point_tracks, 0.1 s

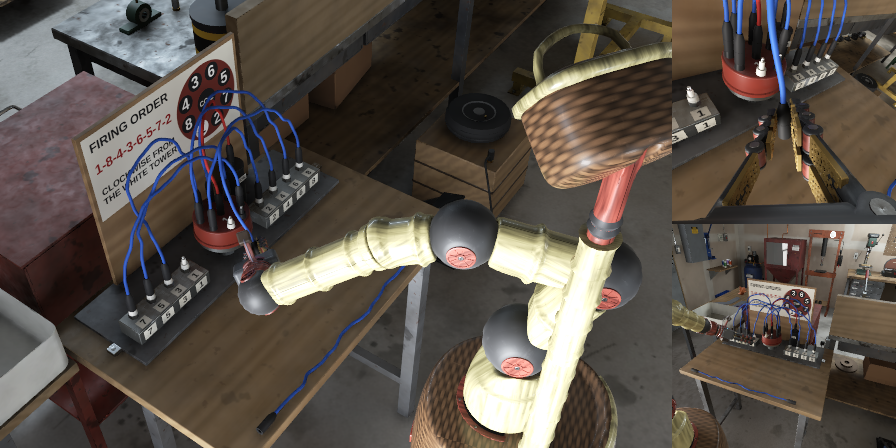R -171 57 1763, -12 -25 96, 92 -39 1, 16. Base. Camera 1440, 0 -71 -70
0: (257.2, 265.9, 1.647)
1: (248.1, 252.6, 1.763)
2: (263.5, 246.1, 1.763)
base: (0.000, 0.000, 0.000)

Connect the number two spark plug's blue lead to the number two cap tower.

0: (262.2, 249.3, 1.675)
1: (245.9, 225.0, 1.775)
2: (254.6, 221.5, 1.778)
